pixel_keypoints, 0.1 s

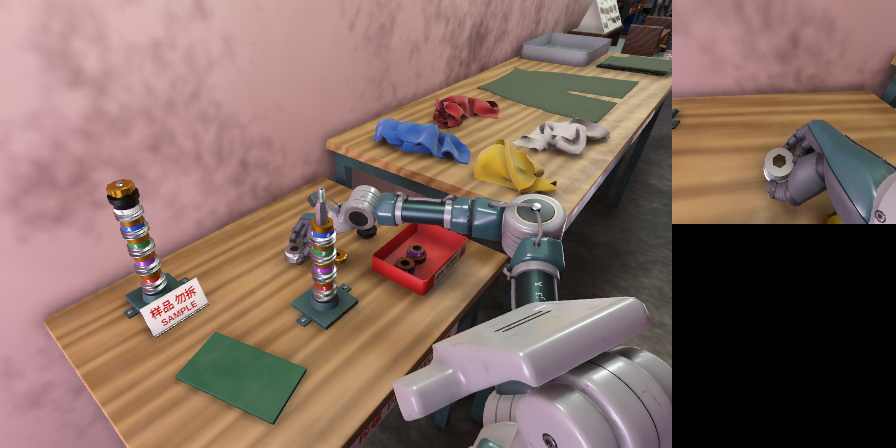R -95 65 979, -51 81 29, -40 -52 76, 29, tips 16 15 125, 15 75 125, 6 43 74, -10 40 66, -21 39 59. Camera 619, -1 -83 -56

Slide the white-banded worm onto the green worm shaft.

R484474496462541503457530490t501527494i503475494m500500497r500500497l501500497
